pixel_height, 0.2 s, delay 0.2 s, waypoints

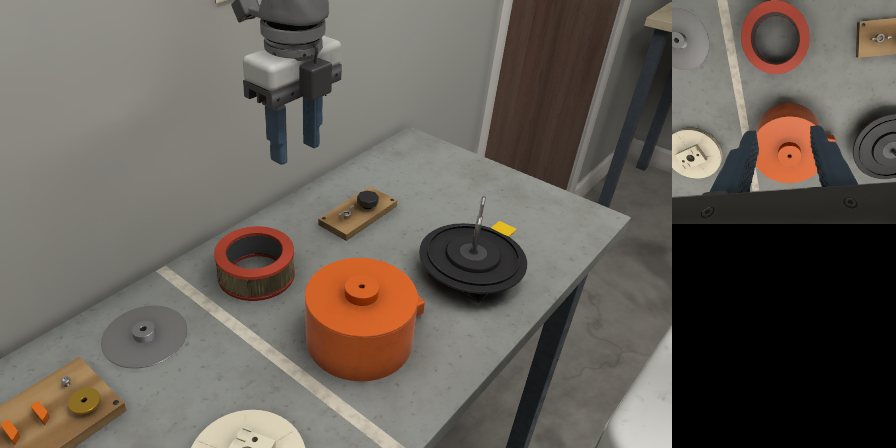R -45 374 656, -1 100 0, 68 1 74, 45. Base. Camera 632, 1 60 80, 100 -1 0

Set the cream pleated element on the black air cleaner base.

R238198168500500499493 B500500500
